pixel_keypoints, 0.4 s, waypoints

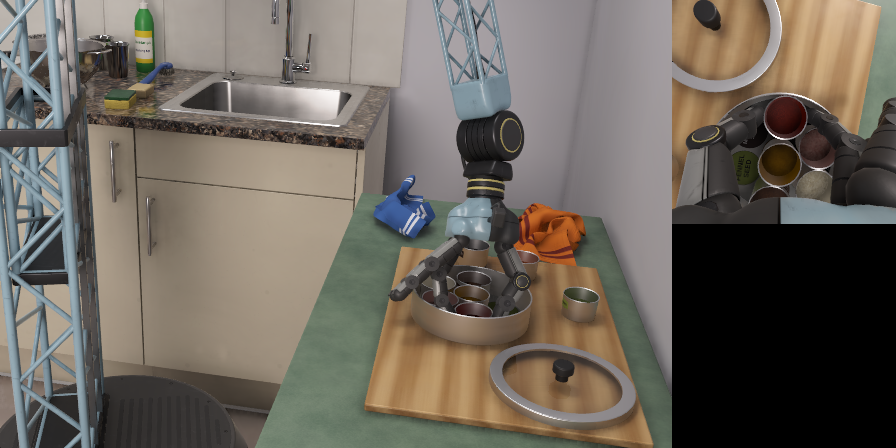R 220 134 1270, -10 99 -11, -99 -11 -1, 53, tips 0 -37 175, 30 124 157, 0 39 180, -30 124 157. Camera 642, 5 -93 -37

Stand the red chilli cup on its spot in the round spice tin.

R643513500666630501609622499t500487501i500500500m500506500r500500500
